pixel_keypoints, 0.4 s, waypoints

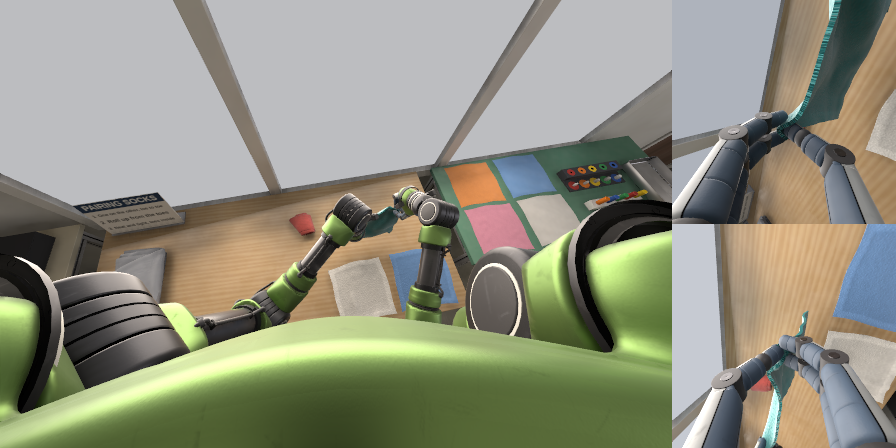R 223 -54 805, -5 15 99, 42 90 -12, 0, tips 0 -9 146, 12 3 147, -12 5 148. L 36 -21 792, -12 -26 96, 31 91 28, 0, tips 0 7 146, 12 -4 148, -12 -3 147. Base. Head -5 66. Camera 1821, 0 -41 -91

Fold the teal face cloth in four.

R573477521559484518562492518t500519490i500487494m500484492 L516517521510505518508498518t500482491i500516492m500514494 B500501500 E500500
